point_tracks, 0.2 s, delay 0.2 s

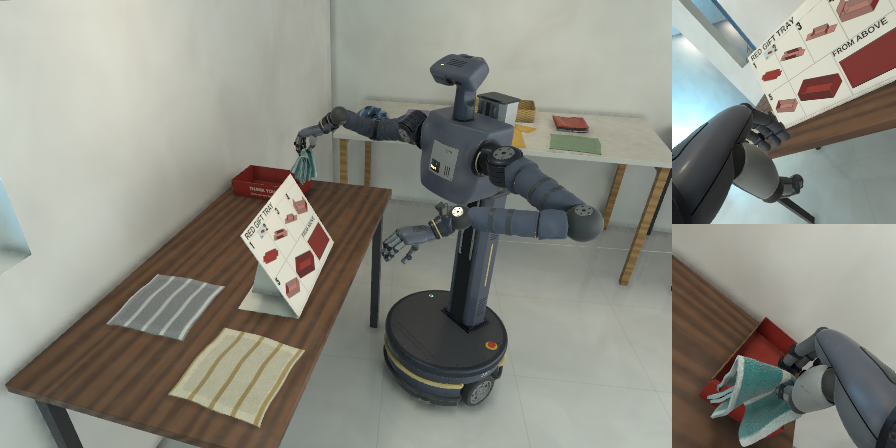R -135 -292 1938, -24 81 53, -95 -32 7, 6, tips 9 39 123, 21 58 125, 3 62 126, -13 55 123, -27 55 109. L 178 97 1408, -41 81 43, 91 32 27, 47, tips 15 -16 125, 21 -78 126, 4 -78 126, -13 -78 122, -28 -81 110. Base. Camera 1703, -1 -87 -50
0: (308.4, 125.5, 1.874)
1: (305.4, 153.3, 1.937)
2: (299.5, 151.3, 1.939)
3: (0.009, 0.039, 0.123)
4: (0.021, 0.058, 0.125)
5: (0.003, 0.062, 0.126)
6: (-0.013, 0.055, 0.123)
7: (-0.027, 0.055, 0.109)
10: (413.7, 223.2, 1.356)
11: (404.2, 258.8, 1.417)
12: (384.7, 252.1, 1.399)
13: (0.015, -0.016, 0.125)
14: (0.021, -0.078, 0.126)
15: (0.004, -0.078, 0.126)
16: (-0.013, -0.078, 0.122)
17: (-0.028, -0.081, 0.110)
base: (0.000, 0.000, 0.000)

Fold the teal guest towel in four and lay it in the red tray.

0: (312.7, 123.4, 1.898)
1: (308.8, 150.5, 1.962)
2: (304.2, 148.9, 1.964)
3: (0.018, 0.064, 0.112)
4: (0.020, 0.043, 0.119)
5: (0.004, 0.051, 0.121)
6: (-0.013, 0.052, 0.122)
10: (412.5, 222.6, 1.358)
11: (403.0, 258.2, 1.418)
12: (383.6, 251.4, 1.401)
base: (0.005, 0.000, 0.034)
